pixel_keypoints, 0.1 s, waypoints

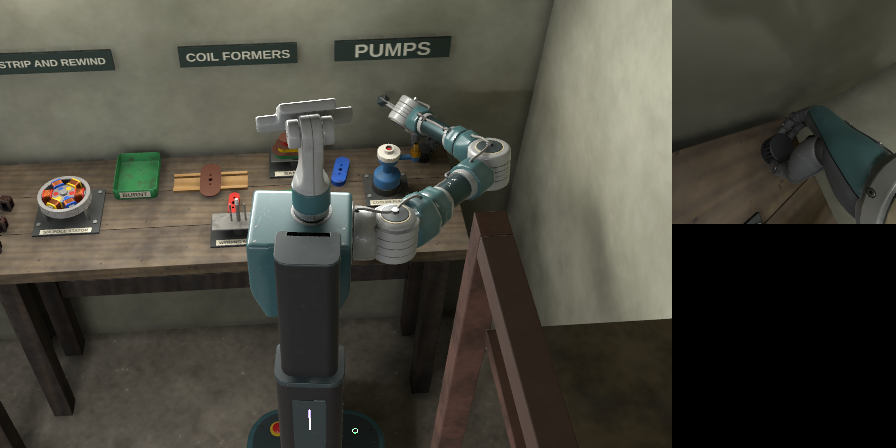R 246 -208 2280, 0 69 72, 73 -49 47, 38, tips 15 20 124, 24 74 125, 6 72 125, -10 40 59, -21 40 54. Base. Camera 1545, 1 -69 -73

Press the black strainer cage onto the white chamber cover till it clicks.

R590324487580381489591370486t503528492i498485497m500488496r500501498l500501498 B500500500
